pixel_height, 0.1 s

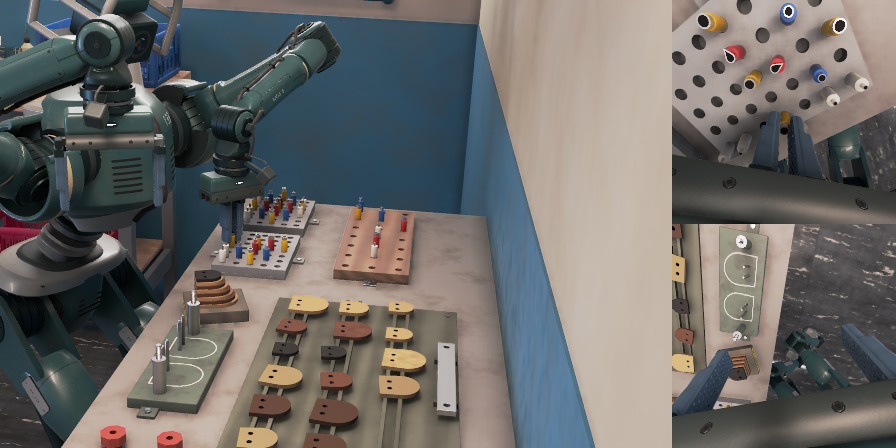R -283 393 1175, 0 100 0, -96 0 -28, 110. L -168 596 1599, -1 100 1, -78 0 -62, 10. Base. Camera 640, 1 33 94, 100 -4 0

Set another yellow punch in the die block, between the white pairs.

R111197247 L230234043500500500514 B500500500
